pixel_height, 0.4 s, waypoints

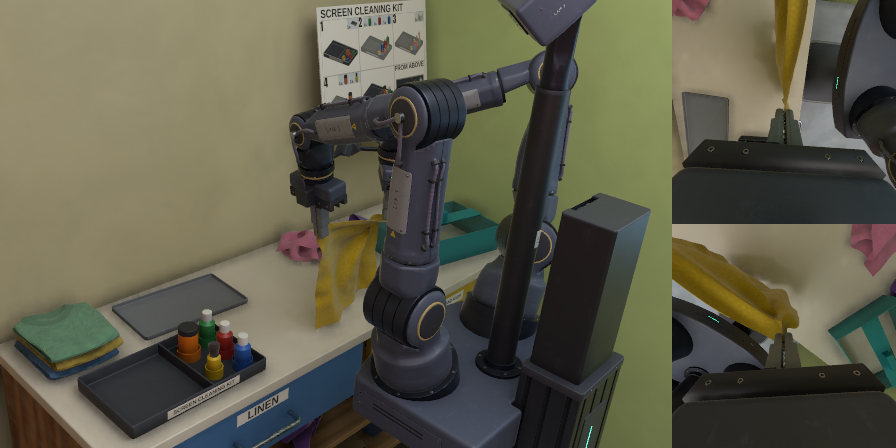R 156 628 1451, 0 100 0, -2 0 100, 2. L 12 611 1306, 12 98 13, 73 0 -69, 2. Base. Camera 854, 3 41 91, 100 -7 0

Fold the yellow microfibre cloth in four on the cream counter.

R377225188500500500498 L309239209500500500498 B500500500
